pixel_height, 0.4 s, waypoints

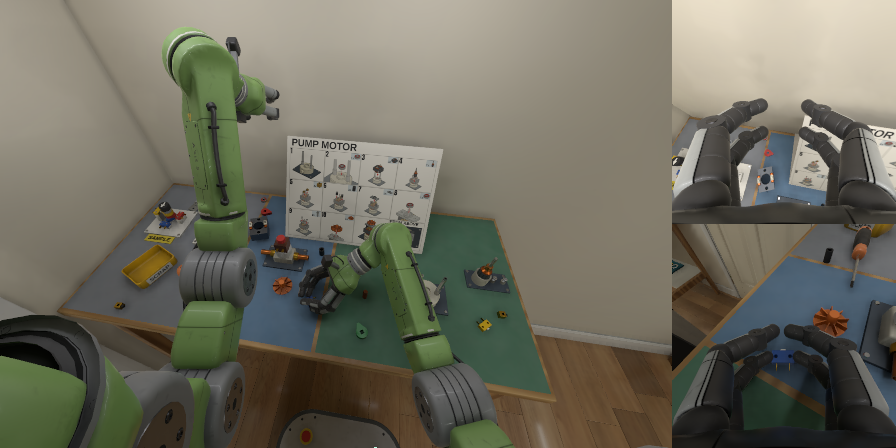R -71 603 291, -77 57 -28, -34 1 94, 4, tips 18 -12 144, 18 8 142, -18 18 145, -18 -21 146. L -182 266 600, 1 58 82, 100 0 -1, 36, tips 18 26 147, 18 -26 146, -18 -27 146, -18 27 147. Base. Camera 634, 0 74 67, 100 0 0

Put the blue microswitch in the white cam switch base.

R306293053500500500499t500500500i500500500m500489496r500513496 L256107368500500500501t500500500i500500500m500500500r500500500 B500500500
